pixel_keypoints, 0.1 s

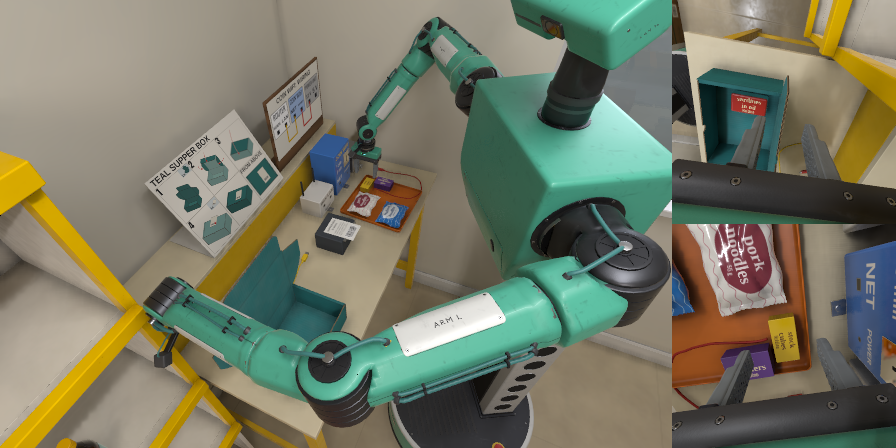R 122 -212 1540, 5 68 73, -89 -30 34, 69. L -284 266 870, 12 59 80, -90 -28 34, 40. Base. Camera 1931, -6 -68 -73

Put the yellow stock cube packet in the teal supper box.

R529387502539427502519419502 L355641500 B500500500
